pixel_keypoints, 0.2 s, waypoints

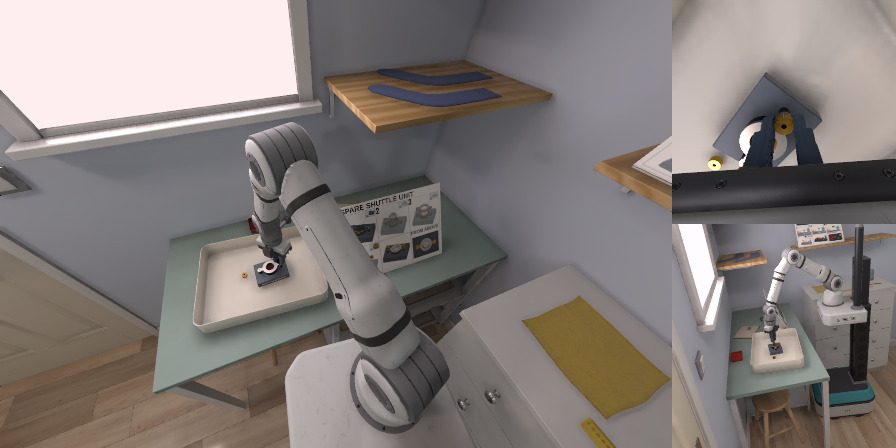R -214 136 895, 0 67 74, 91 31 -27, 19. Base. Head -14 48. Camera 828, 0 -67 -74

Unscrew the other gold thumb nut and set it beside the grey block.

R436523499439552492446552506 B500500500 E500500
